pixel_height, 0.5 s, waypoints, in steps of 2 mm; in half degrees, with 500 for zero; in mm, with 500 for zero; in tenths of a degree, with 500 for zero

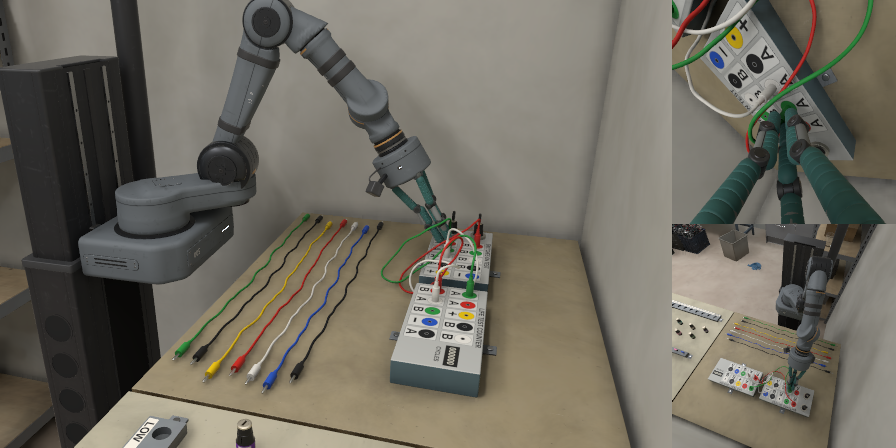R 217 446 1099, 52 84 -13, -84 54 12, 8. Base. Camera 1340, 0 36 93, 100 -1 0

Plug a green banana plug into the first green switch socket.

R442234446501500503492 B500500500
